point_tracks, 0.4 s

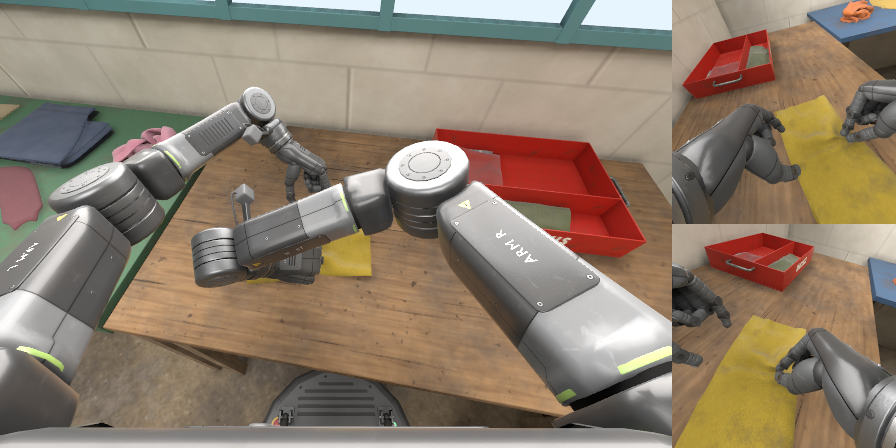R -64 64 596, 0 13 99, 100 5 -1, 0, tips 14 38 124, 18 50 125, 6 44 73, -10 40 65, -21 39 59. L -59 -50 640, 1 87 49, -100 1 -1, 39, tips 15 -9 125, 15 -84 126, 6 -43 74, -10 -40 66, -21 -39 60. Base. Head 0 52. Camera 1369, 0 -58 -82
0: (297.9, 251.5, 0.477)
1: (300.6, 252.8, 0.596)
2: (310.0, 253.3, 0.596)
3: (0.014, 0.038, 0.124)
4: (0.018, 0.050, 0.125)
5: (0.006, 0.044, 0.073)
6: (-0.010, 0.040, 0.065)
7: (-0.021, 0.039, 0.059)
10: (306.2, 149.0, 0.581)
11: (296.4, 201.4, 0.640)
12: (322.1, 201.1, 0.641)
13: (0.015, -0.009, 0.125)
14: (0.015, -0.084, 0.126)
15: (0.006, -0.043, 0.074)
16: (-0.010, -0.040, 0.066)
17: (-0.021, -0.039, 0.060)
base: (0.000, 0.000, 0.000)
head: (0.001, 0.908)

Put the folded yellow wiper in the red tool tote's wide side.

0: (297.8, 252.9, 0.478)
1: (298.9, 253.9, 0.597)
2: (311.5, 254.5, 0.597)
3: (0.014, 0.031, 0.124)
4: (0.016, 0.063, 0.126)
5: (0.006, 0.044, 0.074)
6: (-0.010, 0.040, 0.066)
15: (0.006, -0.043, 0.073)
